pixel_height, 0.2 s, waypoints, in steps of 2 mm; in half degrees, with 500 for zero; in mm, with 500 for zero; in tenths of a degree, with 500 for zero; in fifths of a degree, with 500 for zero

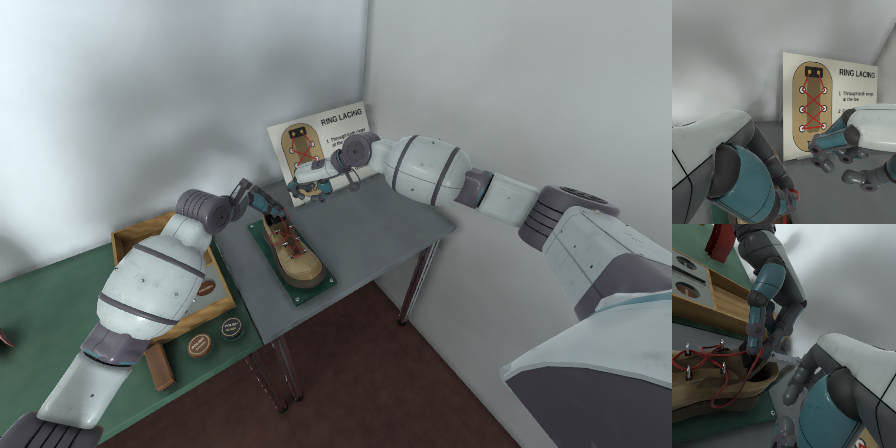R -88 562 665, -18 97 19, -97 -20 12, 5, tips 24 40 133, 27 76 135, 9 54 93. L -169 551 602, 64 72 25, 40 -4 -91, 0, tips 22 -48 153, 26 -67 155, 9 -55 79. Base. Head -23 45. Camera 1536, 0 71 70, 100 0 0

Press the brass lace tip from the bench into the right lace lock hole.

R307198487500500500501t500500500i500499500m500500500 L278210491500500500501t501485495i502515495m500500500 B500500500 E501500
